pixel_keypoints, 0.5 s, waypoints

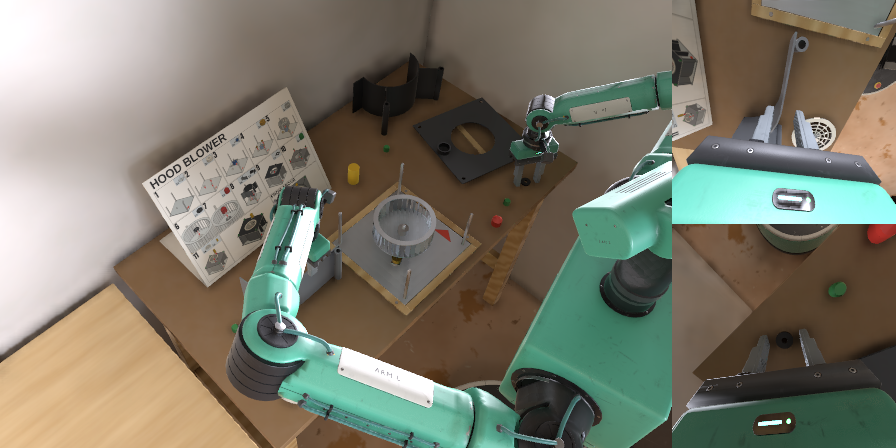R 509 -119 1633, 4 71 70, -98 18 -13, 45. L -65 87 1317, 1 58 82, 71 57 -41, 30. Base. Camera 1277, 0 -58 -81

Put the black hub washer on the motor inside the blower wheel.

R697378500692431498685433502 L467511500477569500461548500 B499500500
